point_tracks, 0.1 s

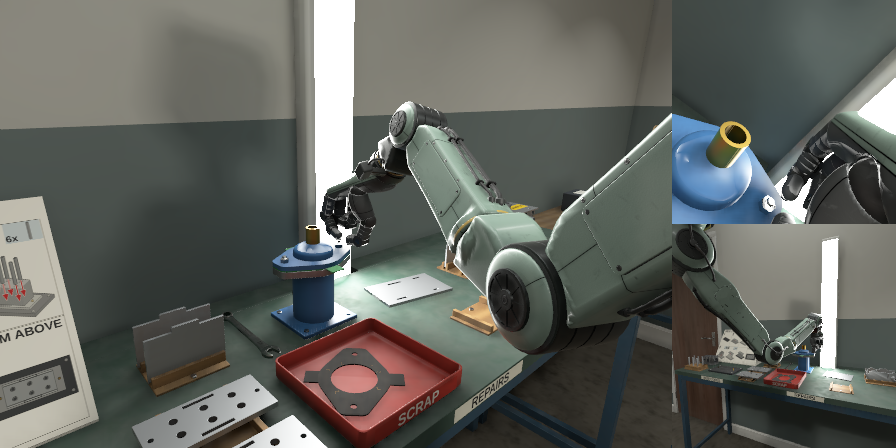R 17 36 819, -7 94 35, -64 -31 71, 4, tips 22 40 129, 24 73 131, 8 53 88, -13 48 78. Base. Camera 396, 0 -96 -28
0: (349.0, 180.2, 0.777)
1: (348.3, 244.0, 0.810)
2: (340.0, 239.7, 0.827)
3: (0.022, 0.040, 0.129)
4: (0.024, 0.073, 0.131)
5: (0.008, 0.053, 0.088)
6: (-0.013, 0.048, 0.078)
base: (0.000, 0.000, 0.000)

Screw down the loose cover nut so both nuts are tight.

0: (345.3, 168.0, 0.765)
1: (345.2, 233.1, 0.799)
2: (336.2, 229.0, 0.815)
3: (0.022, 0.040, 0.128)
5: (0.008, 0.053, 0.089)
6: (-0.013, 0.048, 0.079)
